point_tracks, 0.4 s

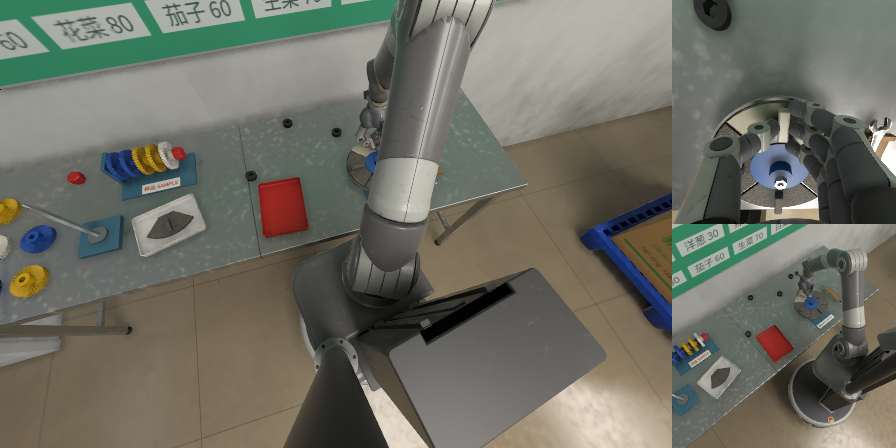R 139 -317 935, 3 36 93, 96 -27 7, 10, tips 0 -18 175, 30 14 178, 0 16 177, -30 13 178. Base. Camera 807, 0 -40 -92
0: (375.1, 116.4, 0.823)
1: (367.5, 141.4, 0.933)
2: (374.9, 139.4, 0.936)
3: (0.000, -0.018, 0.175)
4: (0.030, 0.014, 0.178)
5: (0.000, 0.016, 0.177)
6: (-0.030, 0.013, 0.178)
base: (0.000, 0.000, 0.000)

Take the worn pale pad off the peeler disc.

0: (378.2, 120.2, 0.807)
1: (369.7, 140.8, 0.923)
2: (374.7, 139.5, 0.924)
3: (0.000, 0.011, 0.160)
4: (0.030, -0.002, 0.171)
5: (0.000, 0.001, 0.171)
6: (-0.030, -0.003, 0.171)
